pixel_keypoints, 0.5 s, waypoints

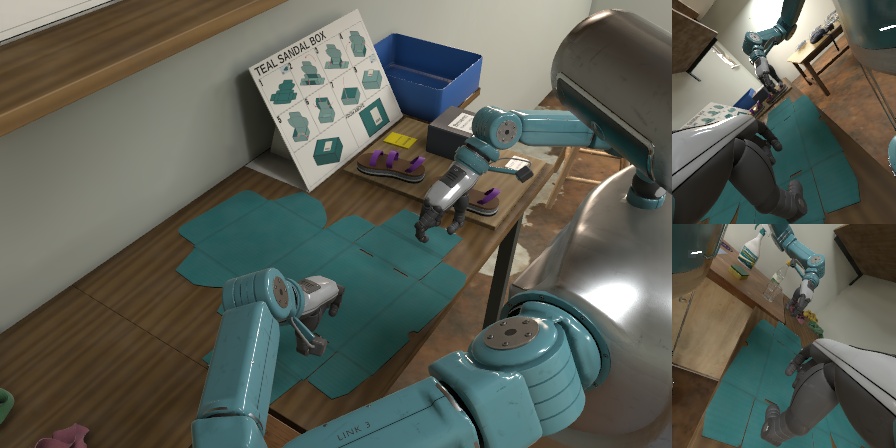R 186 23 1176, -11 82 56, -82 25 -52, 31, tips 16 15 113, 16 79 113, 6 43 74. L -21 165 998, 8 70 71, -48 65 -58, 32, tips 17 -15 112, 16 -80 112, 6 -44 74. Base. Camera 853, -1 -78 -62

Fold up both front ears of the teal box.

R618461529613536526596546529t499502499i500497497m500500500 L479623522480706524493677516t499499495i500501495m499500500 B500500500
